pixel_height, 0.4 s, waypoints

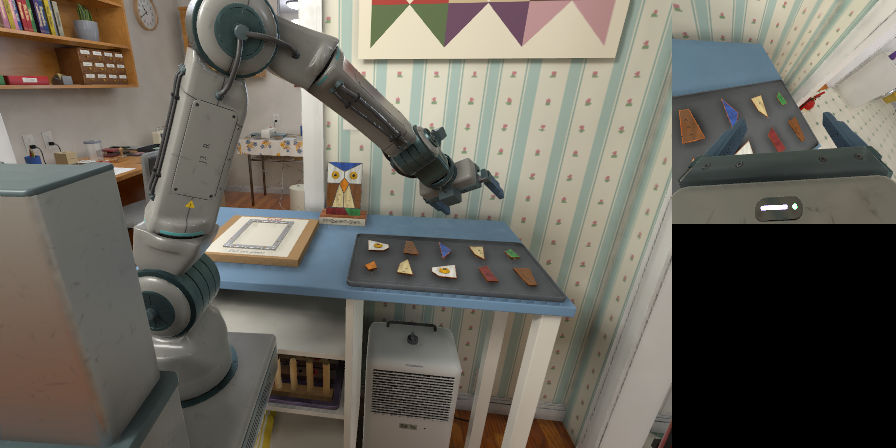R 295 237 743, 70 57 44, 71 -48 -51, 110. Base. Camera 421, 0 36 93, 100 0 0

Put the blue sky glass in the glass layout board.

R458219116489484535500 B500500500
